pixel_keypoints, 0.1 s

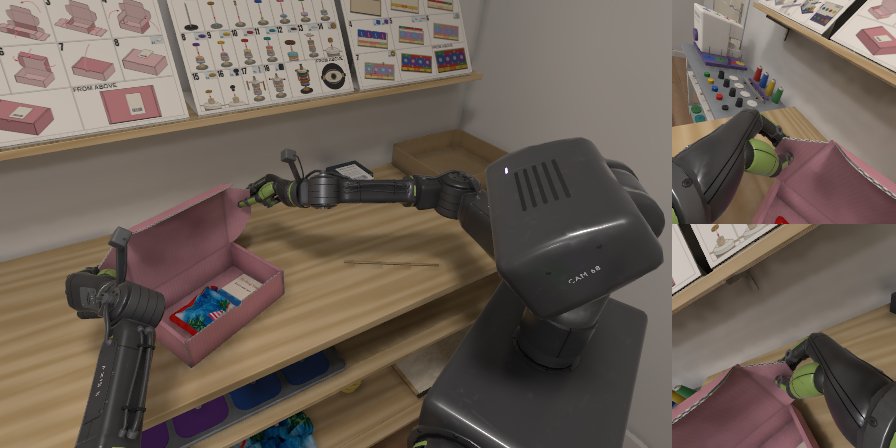R -220 -54 996, -89 43 16, -13 -57 82, 0, tips 14 40 124, 24 51 126, 6 55 125, -10 42 56, -22 42 52. L -420 92 779, -14 -11 98, 99 -6 14, 0, tips 15 -39 124, 24 -50 125, 6 -54 125, -10 -42 56, -22 -41 51. Base. Camera 1466, 2 -82 -57

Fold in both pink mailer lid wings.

R451439476406473485407466486t504522491i497489496m500489495r500500500l500500500 L263596506289570503277572501t504481492i497510496m499512494r500499499l500499500 B500500500
